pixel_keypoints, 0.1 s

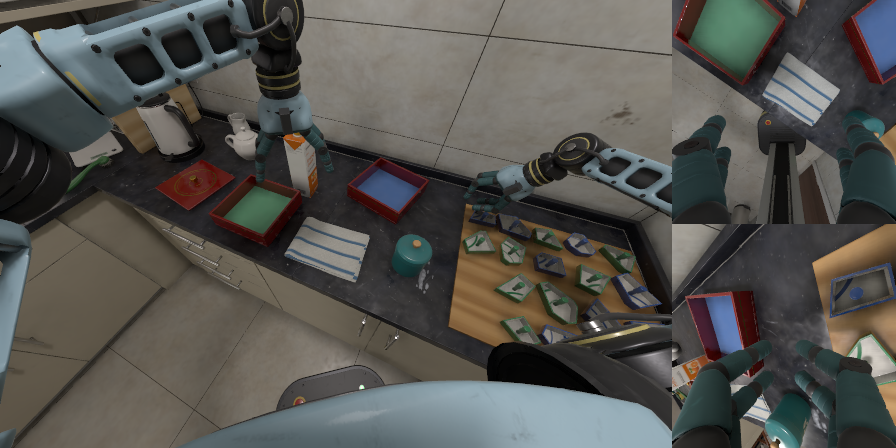R 391 -73 629, -40 28 87, 61 79 3, 23, tips 19 -19 131, 19 19 131, -19 19 131, -19 -19 131. L -81 -114 436, 0 62 79, 98 -16 13, 112, tips 19 66 131, 19 -66 131, -19 -66 131, -19 66 131. Base. Head -12 52. Camera 1329, 0 -61 -79

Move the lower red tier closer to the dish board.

R660432563616454552623467550i500501500m500500500r500500500 L446315501 B500500500
